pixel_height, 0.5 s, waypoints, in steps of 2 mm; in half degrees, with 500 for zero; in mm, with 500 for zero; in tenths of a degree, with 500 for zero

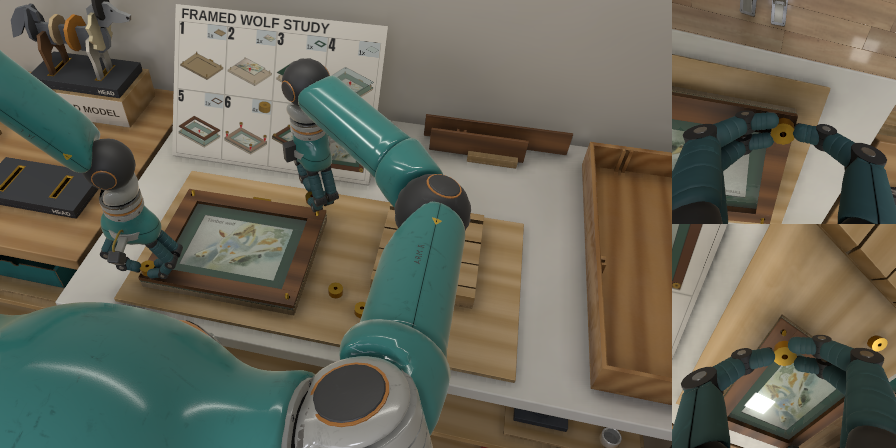R -51 755 778, 1 100 -1, 43 -1 -90, 15, tips 0 -18 130, 12 12 129, -12 17 131. L -329 794 646, -1 100 -1, -100 0 9, 16, tips 0 18 130, 12 -13 130, -12 -17 131. Base. Camera 1636, -1 73 69, 100 2 0

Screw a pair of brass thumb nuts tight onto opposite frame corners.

R314199437500501500485t500504498i500499500m500491496 L147270421500500500485t500492496i500501500m500508496
